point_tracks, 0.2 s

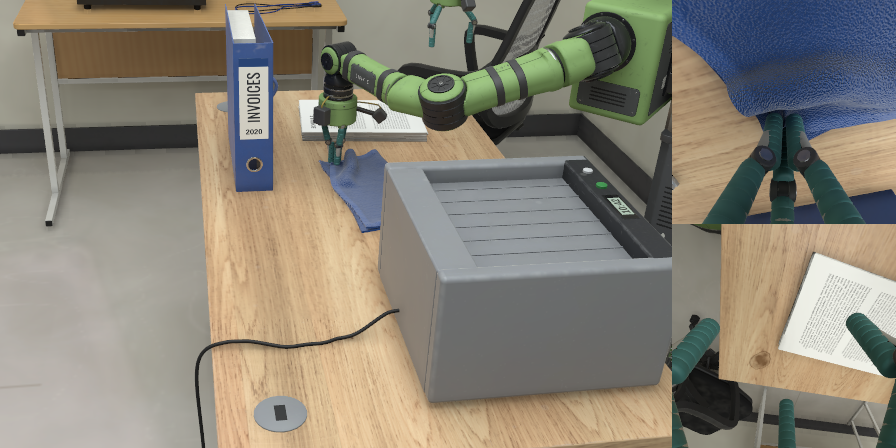R 252 -426 2068, -4 88 48, -58 37 -72, 102. L -1 -145 1959, -4 88 48, 34 46 -82, 5. Camera 839, 4 -88 -48
0: (448.0, -11.2, 2.011)
1: (455.8, 34.6, 2.112)
2: (429.8, 46.3, 2.025)
10: (336.7, 106.5, 1.901)
11: (336.4, 159.7, 1.949)
12: (332.6, 155.2, 1.969)

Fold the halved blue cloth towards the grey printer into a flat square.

0: (448.1, -11.3, 2.011)
1: (455.8, 34.6, 2.113)
2: (429.8, 46.3, 2.025)
10: (334.7, 100.4, 1.891)
11: (334.2, 153.6, 1.940)
12: (331.1, 150.0, 1.957)
